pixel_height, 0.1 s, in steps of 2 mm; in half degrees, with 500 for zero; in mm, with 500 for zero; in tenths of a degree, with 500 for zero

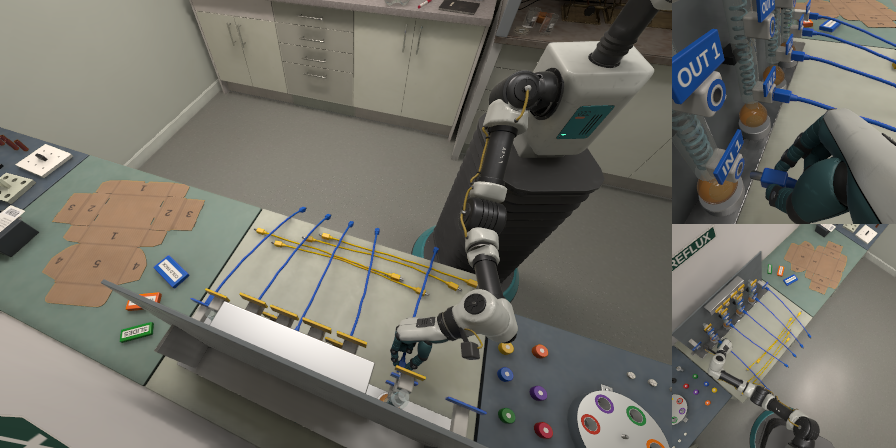R 123 755 132, -25 82 -51, -91 -1 42, 3, tips 15 33 124, 16 59 126, 7 45 62, -10 43 56, -22 42 50. Base. Camera 1679, -3 82 57, 100 4 0

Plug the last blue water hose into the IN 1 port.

R400366463499503501497t501514495i502485495m500500500r500500500l500500500 B500500500
